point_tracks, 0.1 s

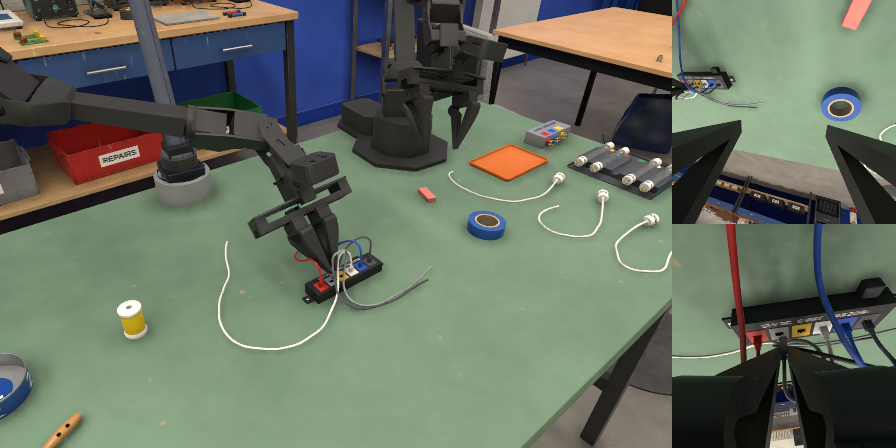R -8 57 675, 45 89 0, 79 -40 46, 5. L 167 -132 771, 1 100 6, 86 -3 51, 66. Camera 1268, 1 -83 -56
0: (290.2, 186.7, 0.676)
1: (322.0, 267.7, 0.669)
2: (336.5, 259.7, 0.681)
10: (440.6, 62.6, 0.764)
11: (460.0, 140.9, 0.793)
12: (419.2, 138.0, 0.749)

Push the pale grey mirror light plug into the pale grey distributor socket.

0: (290.3, 187.7, 0.677)
1: (323.5, 267.8, 0.672)
2: (335.0, 261.5, 0.681)
10: (440.6, 62.5, 0.764)
11: (459.9, 140.9, 0.793)
12: (419.2, 138.0, 0.749)
